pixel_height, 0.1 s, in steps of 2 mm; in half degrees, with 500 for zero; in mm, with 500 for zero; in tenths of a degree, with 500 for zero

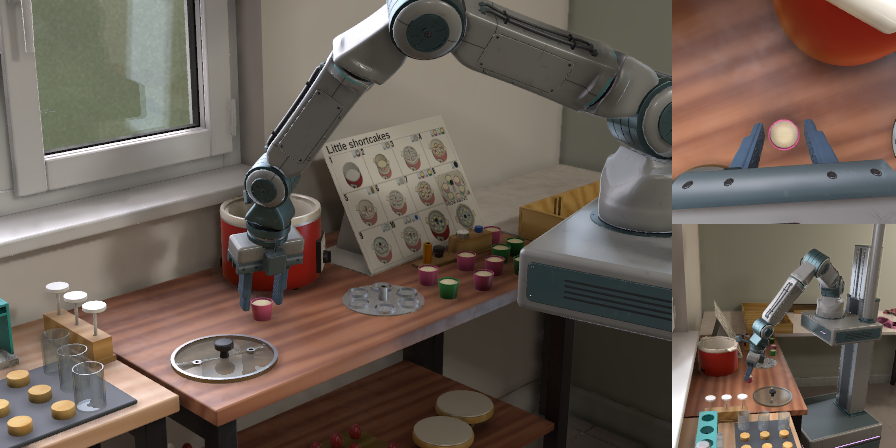R -124 630 1566, -12 96 24, 89 0 45, 46. Base. Camera 1343, 0 31 95, 100 1 0

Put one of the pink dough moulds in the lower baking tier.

R260299355500500500500 B500500500
